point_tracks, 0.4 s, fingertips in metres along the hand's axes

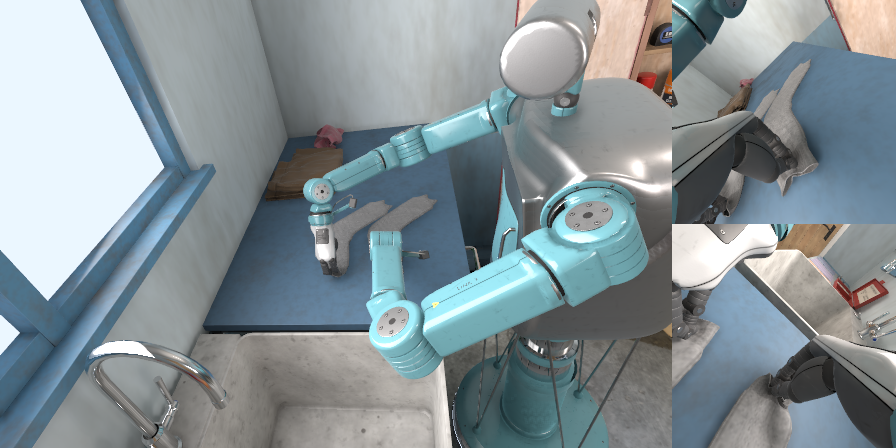R -6 123 1092, 19 68 71, -11 73 -68, 0, tips 14 42 125, 21 49 125, 4 48 126. L 145 113 1075, 16 71 68, 9 68 -73, 0, tips 11 -47 121, 20 -42 122, 4 -50 127. Base. Camera 1634, -17 -78 -61
0: (323.9, 239.1, 1.007)
1: (333.4, 264.7, 1.099)
2: (332.6, 270.5, 1.085)
3 thumb: (0.014, 0.042, 0.125)
4 index: (0.021, 0.049, 0.125)
5 middle: (0.004, 0.048, 0.126)
10: (385.0, 234.2, 0.993)
11: (389.1, 267.6, 1.068)
12: (387.7, 262.0, 1.083)
13 thumb: (0.011, -0.047, 0.121)
14 index: (0.020, -0.042, 0.122)
15 middle: (0.004, -0.050, 0.127)
base: (0.000, 0.000, 0.000)

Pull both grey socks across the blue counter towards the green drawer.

0: (324.8, 238.6, 1.014)
1: (333.9, 265.8, 1.102)
2: (333.0, 271.4, 1.087)
3 thumb: (0.020, 0.083, 0.102)
4 index: (0.019, 0.026, 0.111)
5 middle: (0.005, 0.033, 0.117)
10: (384.3, 229.6, 0.986)
11: (390.4, 270.7, 1.042)
12: (385.6, 252.0, 1.092)
13 thumb: (0.014, -0.013, 0.125)
14 index: (0.021, -0.083, 0.126)
15 middle: (0.003, -0.080, 0.127)
